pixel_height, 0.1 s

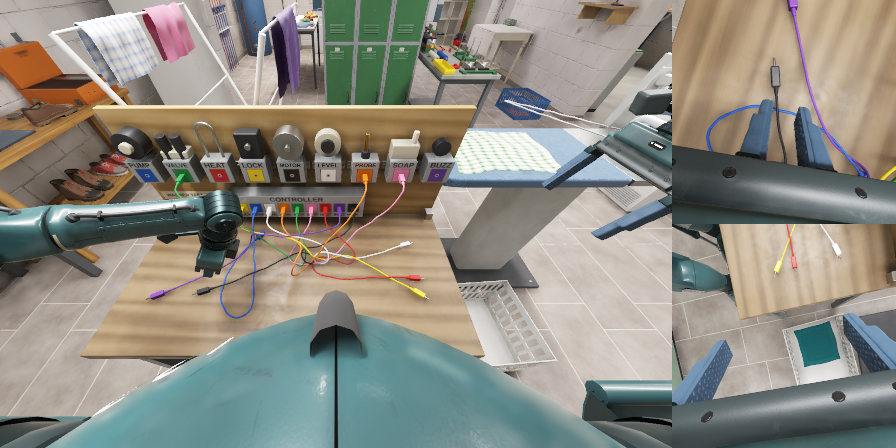R 403 262 272, -43 90 -3, -1 2 100, 110. L -303 475 278, -47 88 -4, -10 -1 100, 23. Base. Head 0 49. Camera 577, 0 75 66, 100 0 0

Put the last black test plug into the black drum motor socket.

R575204315 L203274081499485501501 B500500500
